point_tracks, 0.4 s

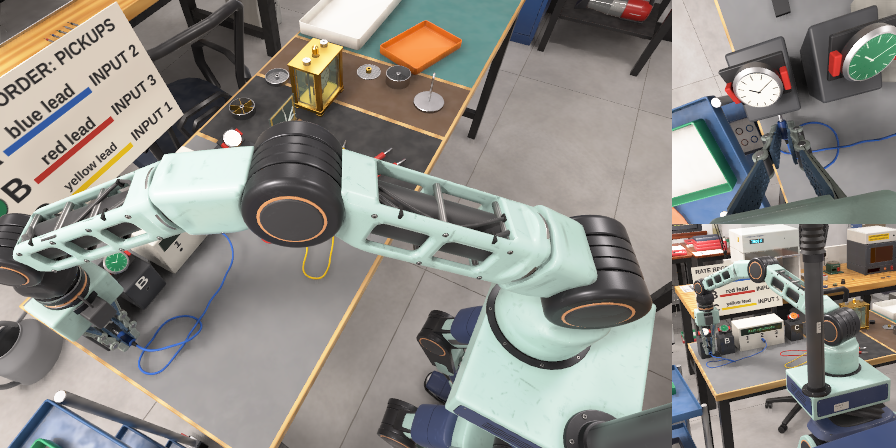R -366 193 710, 1 58 82, 49 -72 50, 12. Base. Camera 745, -3 -55 -83
0: (87.4, 306.3, 0.612)
1: (115.4, 343.1, 0.702)
2: (129.4, 327.2, 0.718)
base: (0.000, 0.000, 0.000)

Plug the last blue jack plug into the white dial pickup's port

0: (82.1, 302.7, 0.615)
1: (113.1, 336.7, 0.708)
2: (121.9, 326.9, 0.718)
